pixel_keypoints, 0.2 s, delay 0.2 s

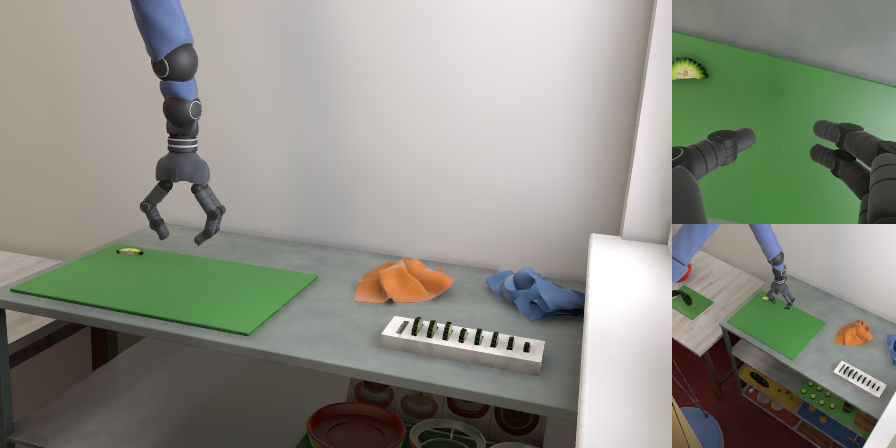R -319 24 1556, -5 97 25, 99 9 -15, 61, tips 0 -42 168, 15 41 169, -15 41 170. Base. Camera 515, 5 -97 -26

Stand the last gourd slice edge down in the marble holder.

R314432538297513529332513546t500500500i500500500m500500500 B500500500
